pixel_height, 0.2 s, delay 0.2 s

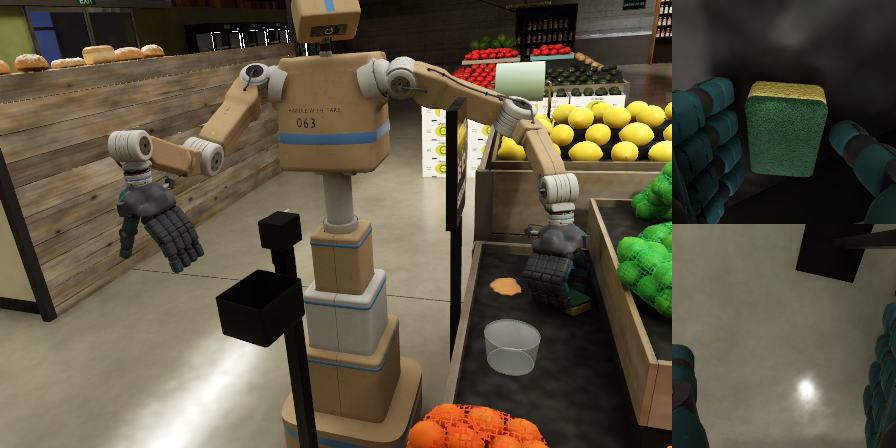R -484 468 1099, 0 100 0, 94 0 -33, 156, tips 0 -96 181, 43 93 184, 14 93 184, -14 93 184, -43 93 184. L 538 667 1113, 5 98 -21, 88 6 48, 81, tips 0 55 180, 43 -52 184, 14 -52 184, -14 -52 184, -43 -52 184. Camera 706, -3 36 93, 100 8 0

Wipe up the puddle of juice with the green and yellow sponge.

R155251238 L564292031500500500501t500501500i500500500m500500500r500500500l500500500
